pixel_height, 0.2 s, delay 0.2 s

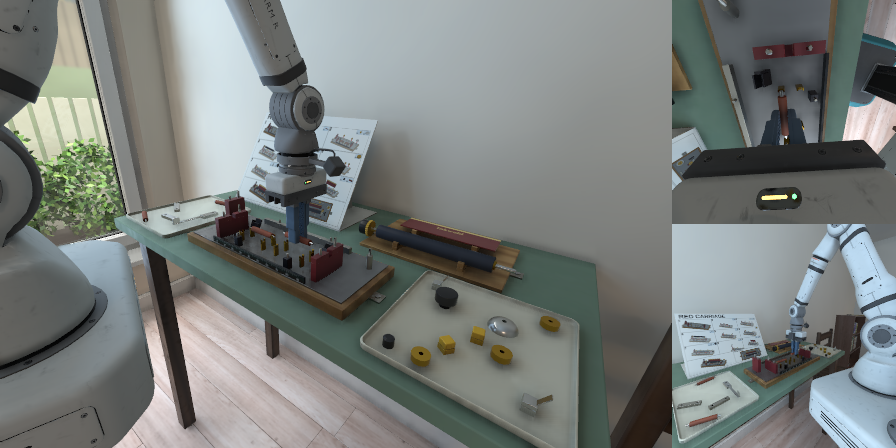R -63 237 535, 0 100 0, -60 0 -80, 11. Base. Camera 307, 1 37 93, 100 -4 0

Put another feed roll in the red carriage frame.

R297238060500500500489
